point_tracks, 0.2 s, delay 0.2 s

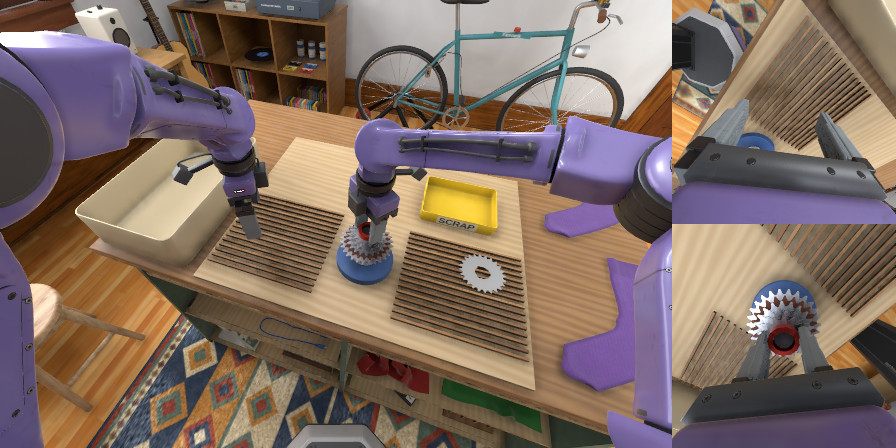R 69 11 619, 0 64 76, 51 66 -55, 42. L -170 -22 597, 0 64 77, -20 -75 63, 94. Base. Head 0 50. Camera 1431, 0 -64 -77
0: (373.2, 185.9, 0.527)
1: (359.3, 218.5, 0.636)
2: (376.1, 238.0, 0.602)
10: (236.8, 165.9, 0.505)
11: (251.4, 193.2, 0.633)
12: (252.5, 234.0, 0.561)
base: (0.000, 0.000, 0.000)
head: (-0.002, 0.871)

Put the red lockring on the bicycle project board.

0: (373.7, 184.7, 0.525)
1: (357.3, 226.5, 0.617)
2: (378.6, 227.5, 0.616)
10: (236.9, 165.9, 0.504)
11: (251.5, 193.3, 0.632)
12: (252.6, 234.2, 0.560)
